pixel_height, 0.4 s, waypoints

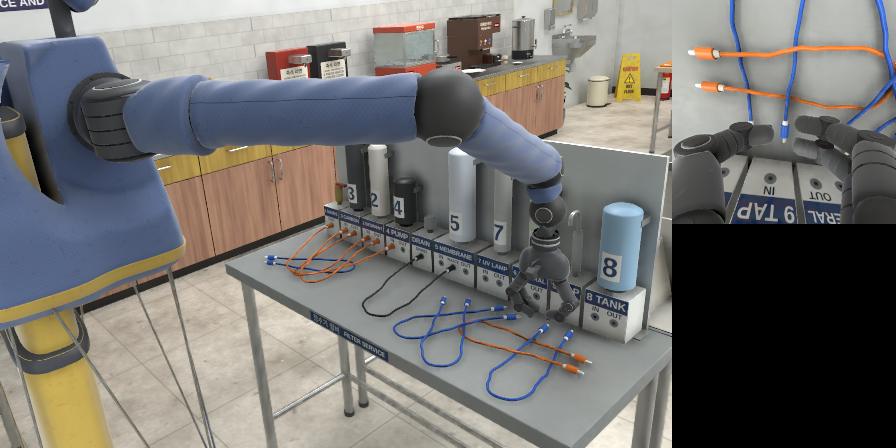R 418 730 1197, 0 100 1, -73 -1 69, 22, tips 0 -23 159, 15 21 160, -15 22 160. Camera 788, -3 36 93, 100 8 0

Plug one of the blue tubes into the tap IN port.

R539334000500500500501t500500500i500501500m500500500
